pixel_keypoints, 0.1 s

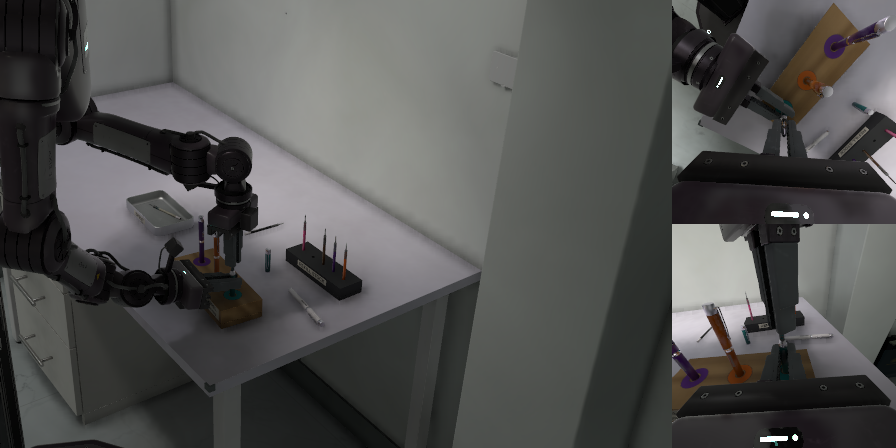R -201 111 1683, 81 -3 59, 54 44 -72, 9. L -197 66 1657, -6 87 48, 41 -42 81, 9. Base. Camera 998, 6 -87 -48

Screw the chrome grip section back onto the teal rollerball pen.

R341590500394580498399587502 L397467500400546498395553502 B500500500
